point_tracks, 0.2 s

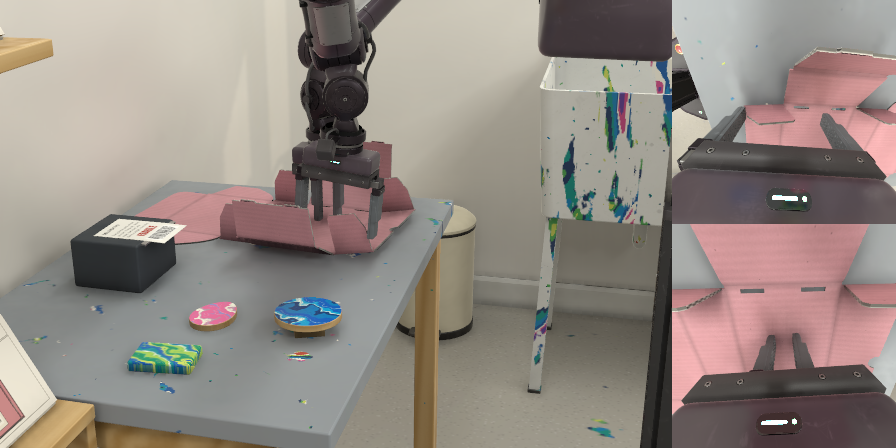R -14 -18 1695, 2 94 34, 95 10 -31, 24. L 1 -2 1534, -7 93 37, -92 -20 33, 109. Base. Camera 576, -2 -94 -34
0: (325.7, 145.8, 1.654)
1: (315.2, 211.7, 1.701)
2: (339.0, 214.0, 1.688)
10: (341.0, 148.5, 1.489)
11: (298.3, 213.6, 1.555)
12: (374.2, 229.9, 1.513)
base: (0.000, 0.000, 0.000)

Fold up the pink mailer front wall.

0: (326.6, 153.3, 1.659)
1: (317.1, 218.9, 1.706)
2: (339.0, 221.0, 1.694)
10: (335.7, 144.2, 1.491)
11: (293.0, 209.1, 1.556)
12: (368.2, 225.6, 1.515)
